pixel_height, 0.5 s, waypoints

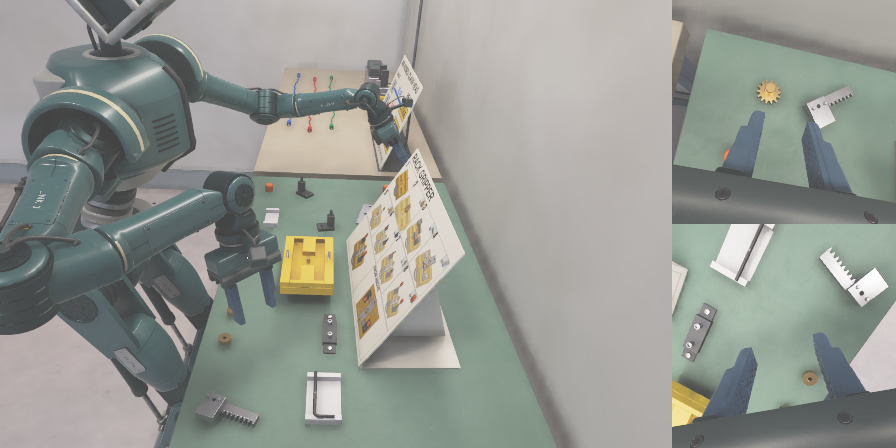R -111 560 627, 16 98 -12, -73 4 -68, 52. L 223 569 1289, 57 82 -7, -4 -6 -100, 36. Base. Camera 705, 2 53 85, 100 -5 0

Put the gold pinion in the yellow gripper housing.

R236330124492550505500 L415177077510478502500 B500500500
